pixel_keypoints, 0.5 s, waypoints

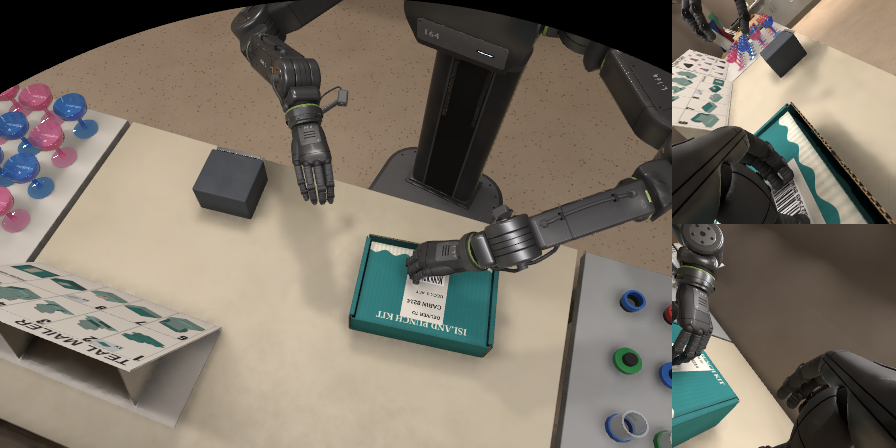R -20 -59 885, 12 85 51, 17 49 -85, 44, tips 12 11 105, 17 68 106, 3 67 105, -10 68 102, -23 69 92. L 176 83 929, 1 49 87, 98 18 -11, 30, tips 12 -18 105, 18 -61 105, 4 -61 105, -10 -62 103, -23 -63 92. Base. Camera 942, -2 -49 -87

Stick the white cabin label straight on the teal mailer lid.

R479353500485439498490460503t500500500i500500500r500499500l500500500 L616521492619571491592563493t501501499i500499500m500500501l500500500 B500500500
